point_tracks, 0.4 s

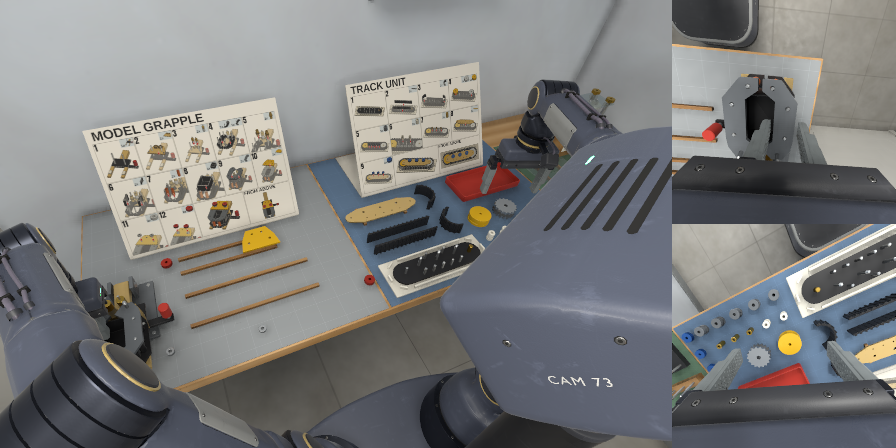R 404 -86 901, -4 68 73, -100 1 -7, 110. L -423 192 666, -3 68 73, -92 27 -29, 34. Base. Camera 749, 4 -68 -73
0: (529.8, 143.3, 0.813)
1: (535.7, 185.9, 0.906)
2: (481.6, 186.4, 0.897)
10: (53.9, 297.6, 0.578)
11: (71.1, 340.6, 0.658)
12: (105.9, 329.6, 0.674)
base: (0.000, 0.000, 0.000)

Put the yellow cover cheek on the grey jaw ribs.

0: (530.0, 143.3, 0.813)
1: (535.8, 186.0, 0.906)
2: (481.7, 186.4, 0.897)
10: (76.5, 255.8, 0.577)
11: (79.4, 302.8, 0.658)
12: (136.9, 295.0, 0.672)
